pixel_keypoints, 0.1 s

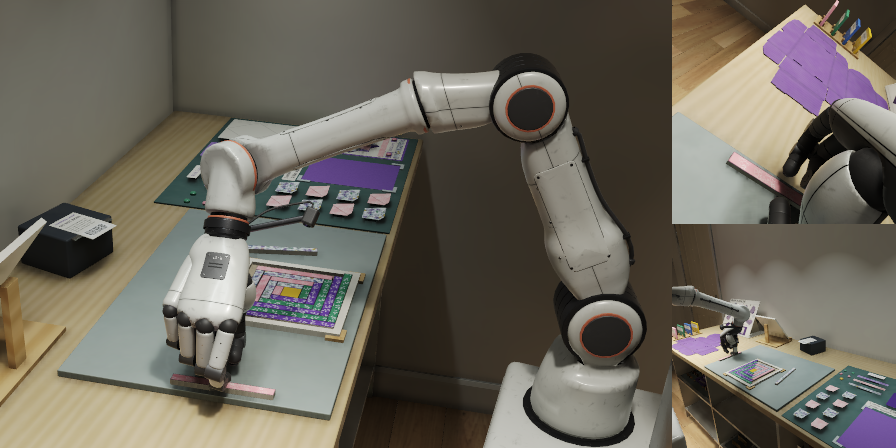R -154 212 1276, -4 90 44, -18 43 -89, 14, tips 24 42 154, 25 92 157, 9 61 105, -14 57 94, -30 55 84. Base. Camera 782, 6 -90 -43

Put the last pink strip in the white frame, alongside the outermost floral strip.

R388624496392722497384745494t500500500i499499501m500500499r500500500l500501500 B500500500
